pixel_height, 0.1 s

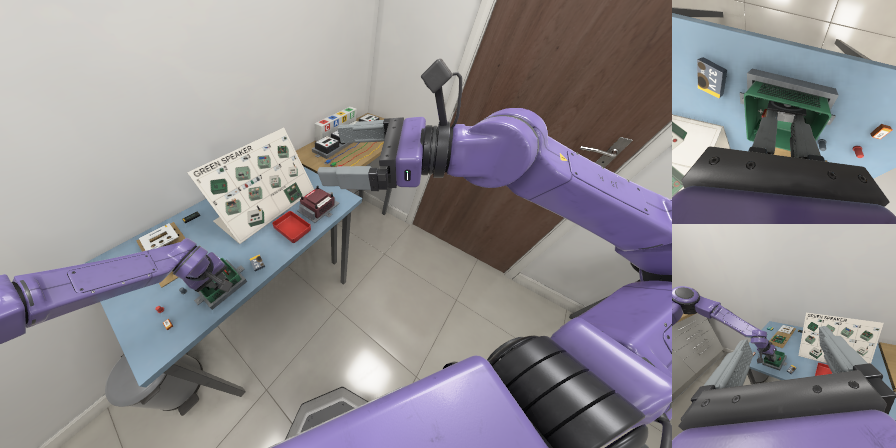R 3 184 313, -93 21 30, 27 -14 95, 94. L -369 636 338, -11 96 25, -65 12 -75, 23. Base. Head -19 48. Camera 697, 0 74 67, 100 0 0

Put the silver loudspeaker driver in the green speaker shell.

R338153512 L219281048501500499477 B500500500
